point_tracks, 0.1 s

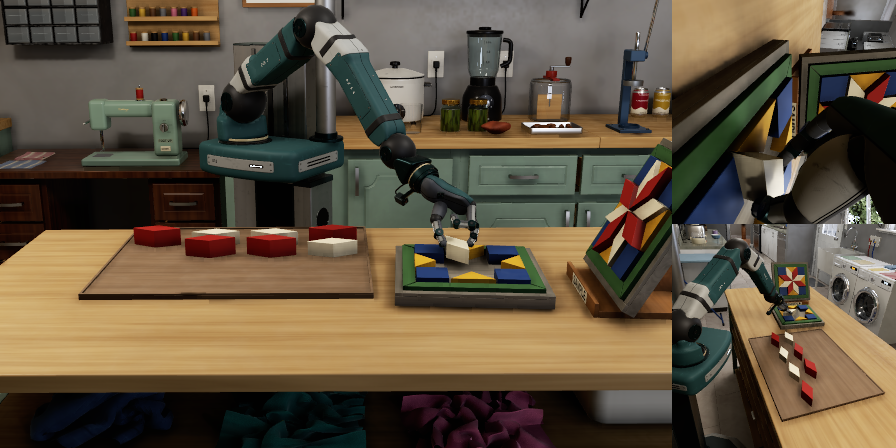R 235 32 1497, -4 84 -53, 100 0 -6, 22, tips 15 20 125, 15 72 125, 6 43 70. Base. Camera 506, -1 -96 -27
0: (453.0, 189.0, 1.561)
1: (445.0, 239.6, 1.498)
2: (466.8, 239.6, 1.496)
3: (0.015, 0.020, 0.125)
4: (0.015, 0.072, 0.125)
5: (0.006, 0.043, 0.070)
base: (0.000, 0.000, 0.000)

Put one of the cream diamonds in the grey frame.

0: (452.8, 192.9, 1.563)
1: (448.8, 243.7, 1.500)
2: (463.1, 243.7, 1.498)
3: (0.015, 0.025, 0.124)
4: (0.015, 0.067, 0.125)
